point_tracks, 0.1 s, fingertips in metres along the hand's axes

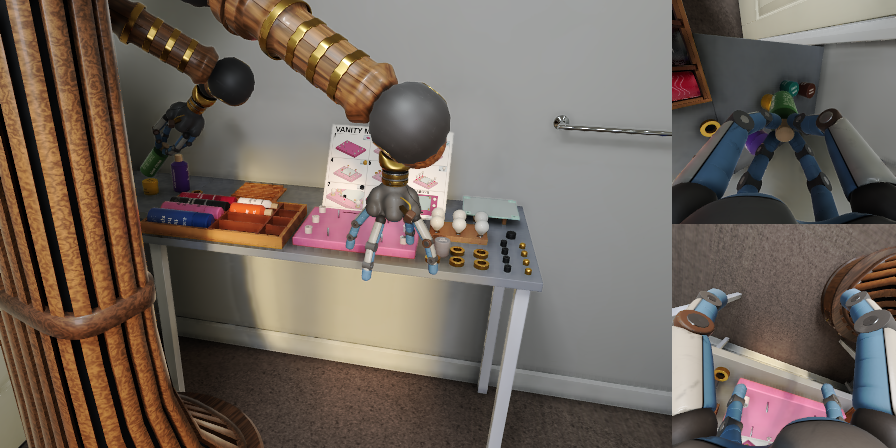R 127 73 1226, -2 92 40, -84 -23 50, 195, tips 0 -110 179, 109 0 179, 0 109 179, -109 0 179. L -569 -259 1728, -66 61 44, -66 -20 -72, 20, tips 0 20 179, 19 0 178, 0 -20 179, -21 0 179. Base. Camera 653, 2 -92 -40
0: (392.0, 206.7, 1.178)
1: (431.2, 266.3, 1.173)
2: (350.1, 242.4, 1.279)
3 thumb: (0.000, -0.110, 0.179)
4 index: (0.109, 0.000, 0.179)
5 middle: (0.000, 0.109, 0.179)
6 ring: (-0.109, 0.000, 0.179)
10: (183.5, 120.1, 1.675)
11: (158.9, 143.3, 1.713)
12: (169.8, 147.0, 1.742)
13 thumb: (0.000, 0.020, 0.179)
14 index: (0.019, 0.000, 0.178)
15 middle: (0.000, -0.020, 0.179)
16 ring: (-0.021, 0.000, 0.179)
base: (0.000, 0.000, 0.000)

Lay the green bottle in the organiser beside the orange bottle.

0: (392.0, 206.9, 1.178)
1: (431.2, 266.5, 1.173)
2: (350.1, 242.5, 1.280)
10: (196.1, 124.3, 1.648)
11: (171.0, 146.6, 1.689)
12: (177.7, 149.3, 1.708)
13 thumb: (0.000, 0.002, 0.169)
14 index: (-0.006, 0.000, 0.163)
15 middle: (0.000, 0.006, 0.163)
16 ring: (0.006, 0.000, 0.163)
